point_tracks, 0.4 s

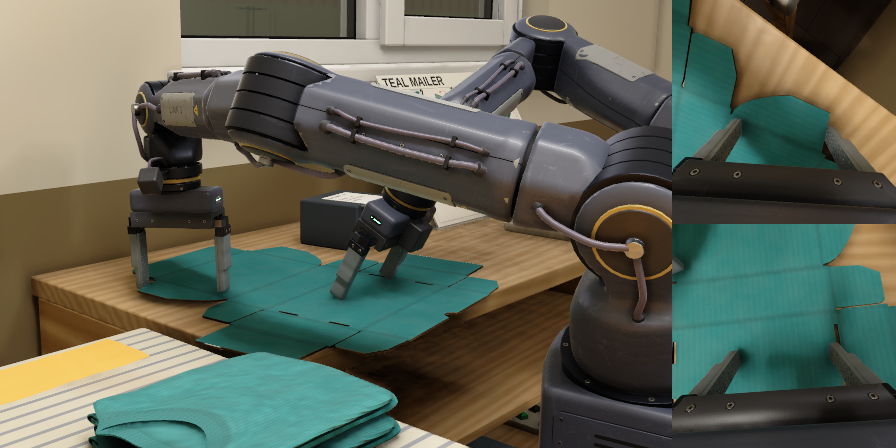R 39 72 1174, -39 81 44, 57 -17 81, 110. L -200 73 1150, 3 98 20, -97 -2 25, 102. Base. Camera 326, 1 -98 -20
0: (402.9, 203.5, 1.121)
1: (337.0, 288.3, 1.122)
2: (389.8, 267.2, 1.226)
10: (175.1, 187.7, 1.127)
11: (138.6, 277.3, 1.165)
12: (225.4, 280.3, 1.135)
base: (0.000, 0.000, 0.000)

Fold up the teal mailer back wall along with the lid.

0: (399.8, 212.8, 1.126)
1: (334.6, 297.6, 1.129)
2: (388.5, 275.0, 1.232)
10: (182.7, 154.8, 1.102)
11: (151.1, 247.0, 1.148)
12: (236.0, 248.2, 1.112)
